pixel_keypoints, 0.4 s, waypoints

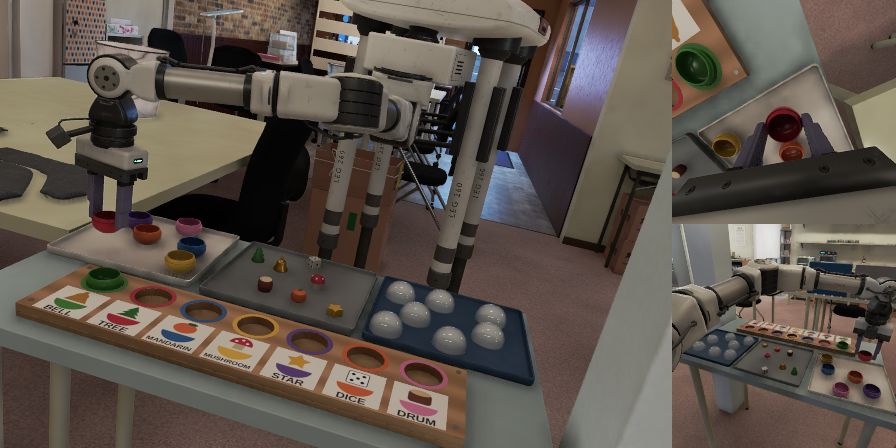R -372 -14 902, -18 93 32, -87 -30 38, 48. Base. Camera 411, 17 -93 -32

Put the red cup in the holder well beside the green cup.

R317420364328551369295529371 B500500500
